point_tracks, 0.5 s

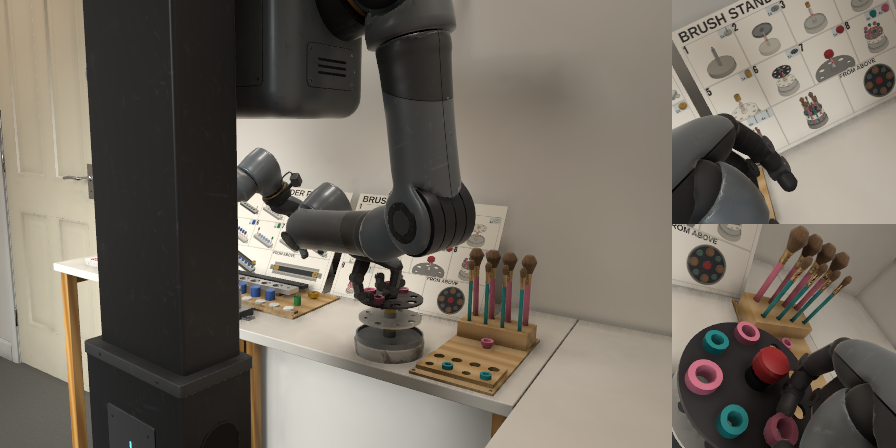R 84 151 1099, 1 98 18, 98 -5 18, 9, tips 17 28 107, 25 63 109, 6 44 66, -13 42 58. L -56 59 1275, 19 98 1, -54 11 -84, 20, tips 17 -21 123, 26 -71 124, 6 -44 75, -13 -40 67. Base. Camera 1250, 1 -99 -17
0: (378.2, 240.2, 1.078)
1: (371.2, 301.1, 1.097)
2: (385.4, 300.0, 1.102)
3: (0.017, 0.028, 0.107)
4: (0.025, 0.063, 0.109)
5: (0.006, 0.044, 0.066)
6: (-0.013, 0.042, 0.058)
10: (299.9, 196.9, 1.274)
11: (304.8, 250.4, 1.258)
12: (315.1, 247.8, 1.292)
13: (0.017, -0.021, 0.123)
14: (0.026, -0.071, 0.124)
15: (0.006, -0.044, 0.075)
16: (-0.013, -0.040, 0.067)
base: (0.000, 0.000, 0.000)

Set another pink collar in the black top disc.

0: (378.1, 243.0, 1.079)
1: (371.9, 303.6, 1.098)
2: (384.3, 302.7, 1.103)
3: (0.017, 0.029, 0.106)
4: (0.025, 0.059, 0.108)
6: (-0.013, 0.041, 0.059)
10: (300.0, 196.9, 1.274)
11: (304.9, 250.4, 1.258)
12: (315.2, 247.8, 1.292)
13: (0.017, -0.020, 0.123)
14: (0.025, -0.070, 0.124)
15: (0.006, -0.044, 0.074)
